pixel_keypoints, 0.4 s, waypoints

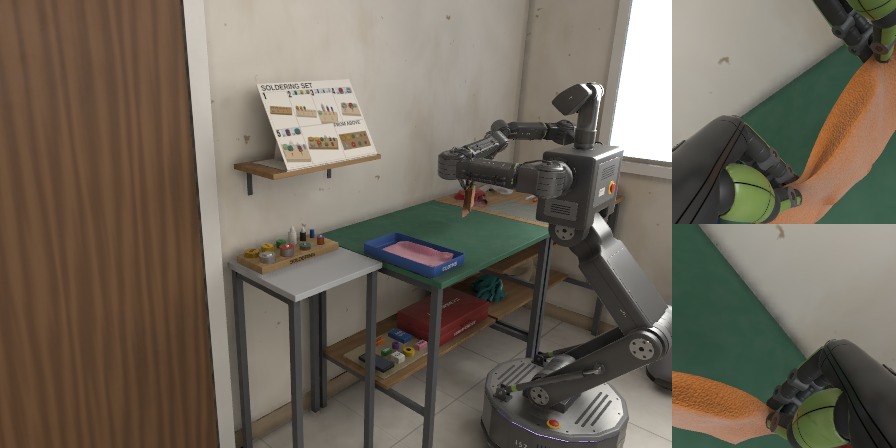R 580 -213 2298, 1 95 31, -89 -13 44, 0, tips 15 37 125, 22 51 126, 4 51 127, -13 47 122, -28 49 110. L 535 -151 2154, -2 95 31, 76 22 -61, 0, tips 15 -37 126, 20 -52 126, 4 -52 127, -13 -47 122, -28 -49 109. Base. Camera 711, 0 -95 -31

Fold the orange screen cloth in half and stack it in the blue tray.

R635383500t501521492i498489495m501492496r500500500l500501500 L634399500t503476491i500513495m501508496l500500500 B498529617
